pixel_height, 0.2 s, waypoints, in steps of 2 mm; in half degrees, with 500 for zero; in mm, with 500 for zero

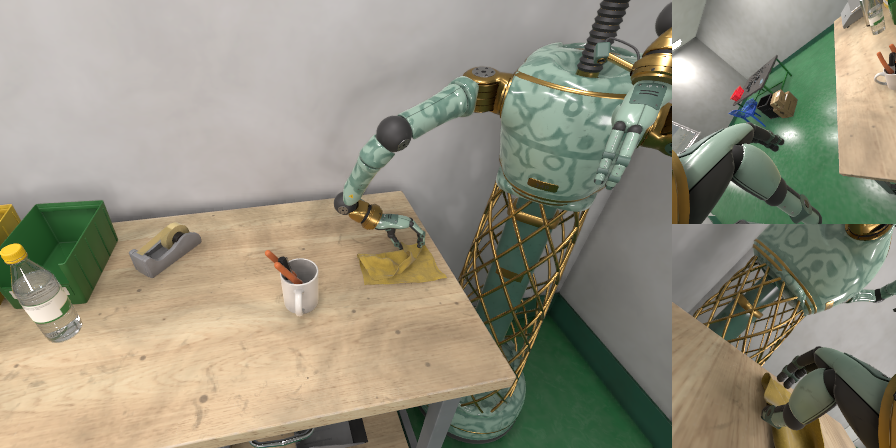R 192 651 750, 44 89 -8, 88 -45 -16, 35, tips 12 16 105, 17 63 105, 3 64 106. L 397 279 501, 0 100 0, 55 0 84, 81, tips 13 10 103, 18 -89 104, 3 -89 105. Camera 1495, 0 62 79, 100 -1 0

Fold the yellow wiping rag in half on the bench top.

R412242425500500500501t500500500i500501501m500500500 L606163608
